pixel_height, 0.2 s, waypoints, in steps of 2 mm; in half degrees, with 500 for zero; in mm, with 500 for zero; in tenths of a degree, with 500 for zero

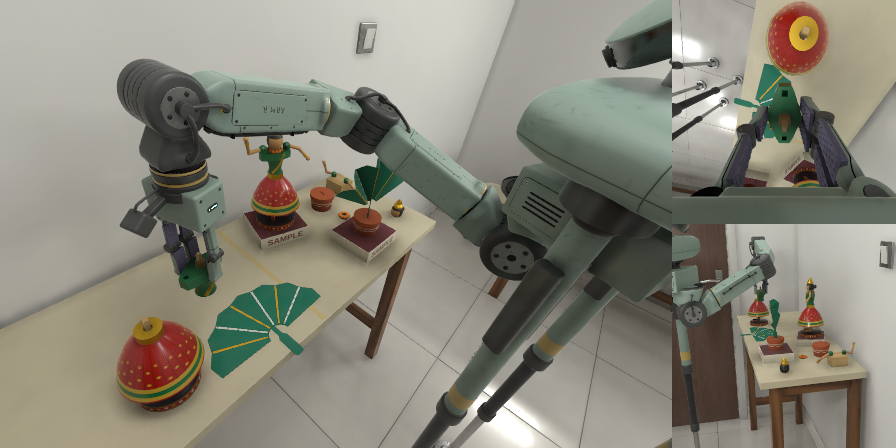R -169 365 353, 1 100 0, -92 1 39, 40. Base. Camera 1377, 6 60 80, 99 -11 0

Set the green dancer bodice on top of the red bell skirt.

R162272517500520501493 B500500500
